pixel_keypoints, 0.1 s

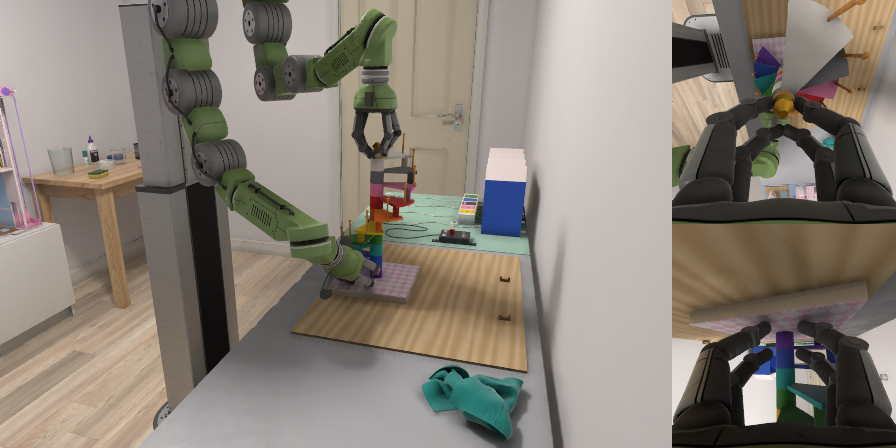R 61 124 1148, 45 37 81, -83 -17 54, 28, tips 18 -21 146, 18 23 146, -18 22 146, -18 -22 146. L 89 -164 1094, 2 95 32, 92 11 -39, 18, tips 19 16 147, 18 -18 146, -18 -5 145, -18 5 145. Base. Camera 1310, -1 -95 -31

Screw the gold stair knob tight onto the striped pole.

R501557504534583502514576505t500499500i500500501m500500500r500500500 L535310503538391502531389505t500482492i500524489m500521488r500479488 B500500500
